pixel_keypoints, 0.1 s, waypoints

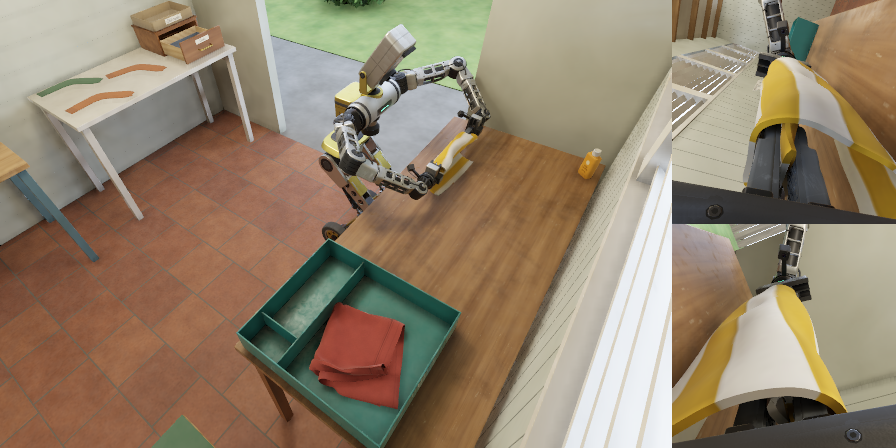R 450 -260 1639, 60 -61 51, 3 -62 -78, 12. L 576 -389 1747, -60 61 -51, -3 62 78, 7. Base. Camera 1180, -5 -67 -74

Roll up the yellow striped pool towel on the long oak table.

R591431500603410498605406503 L637353500625373497626370503 B500500500
